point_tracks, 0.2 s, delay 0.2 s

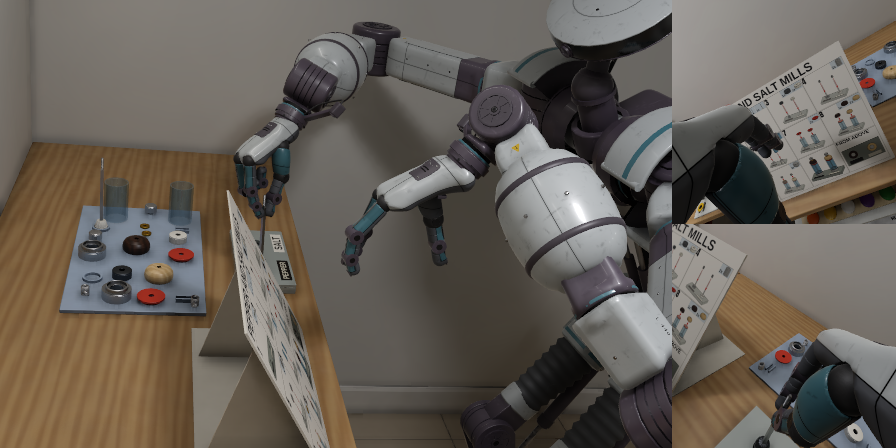R -136 -31 1602, -1 97 23, -85 12 -52, 0, tips 22 48 152, 25 69 155, 9 56 79. L 89 49 1262, -13 90 42, 94 -2 33, 119, tips 22 14 152, 30 -130 154, 6 -130 154. Base. Camera 809, 13 -90 -42
0: (261.6, 143.1, 1.574)
1: (267.1, 206.1, 1.607)
2: (257.6, 207.2, 1.596)
3: (0.022, 0.048, 0.152)
4: (0.025, 0.069, 0.155)
5: (0.009, 0.056, 0.079)
10: (408.9, 181.3, 1.212)
11: (437.8, 254.6, 1.285)
12: (351.3, 257.2, 1.239)
13: (0.022, 0.014, 0.152)
14: (0.030, -0.130, 0.154)
15: (0.006, -0.130, 0.154)
base: (0.000, 0.000, 0.000)

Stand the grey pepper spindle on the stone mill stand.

0: (261.6, 147.3, 1.578)
1: (267.1, 210.2, 1.610)
2: (257.7, 211.3, 1.600)
3: (0.026, 0.064, 0.147)
4: (0.028, 0.053, 0.149)
5: (0.009, 0.055, 0.079)
10: (409.1, 181.2, 1.212)
11: (438.0, 254.6, 1.285)
12: (351.5, 257.2, 1.239)
